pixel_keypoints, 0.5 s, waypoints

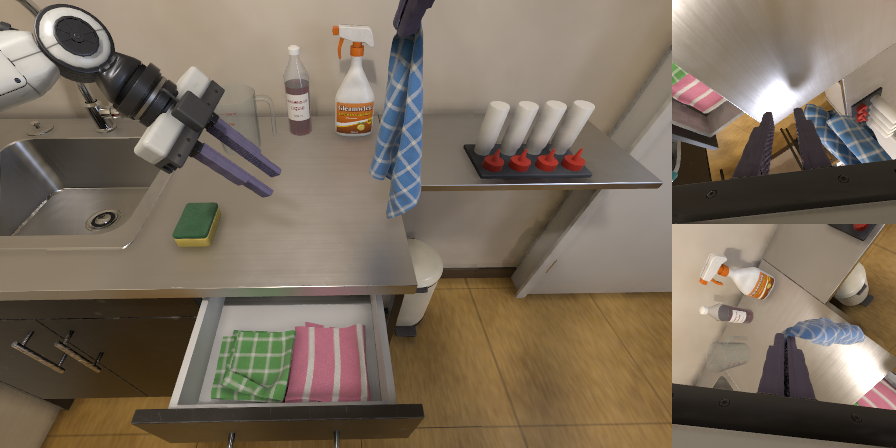R 89 -254 388, -8 14 99, 43 90 -10, 2. L -109 -70 486, 64 46 62, 27 -89 38, 27. Base. Head 0 46. Camera 1370, 0 -70 -72

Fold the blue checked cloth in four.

R611093500567188499572205500 L361360499 B500500500 E500500
